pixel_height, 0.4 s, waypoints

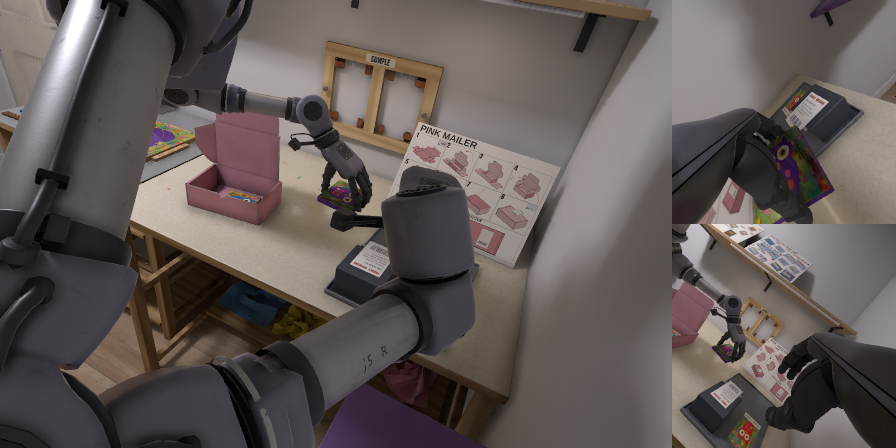R 138 307 470, 13 86 49, 23 -50 83, 47, tips 15 15 124, 23 77 125, 5 78 125, -11 40 66, -27 38 59. L 78 514 870, 9 99 9, -82 2 57, 96, tips 15 9 124, 26 -103 125, 5 -102 126, -16 -102 122, -38 -94 107. Base. Camera 676, 7 56 82, 99 -12 0

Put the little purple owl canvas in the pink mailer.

R406221370500500500500t500500500i500499500m500499500r500500499l500500500 L341197162500500500486t502460502i499522504m500515500r499507501l500500500 B390514621
